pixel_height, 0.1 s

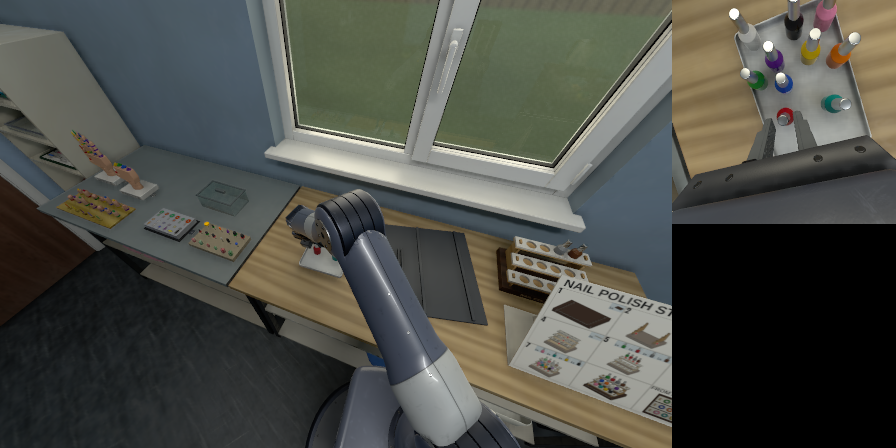R -76 738 555, 13 94 32, 93 0 -36, 28. Base. Camera 810, 0 75 66, 100 0 0

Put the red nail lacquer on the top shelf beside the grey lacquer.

R315243065500500500500
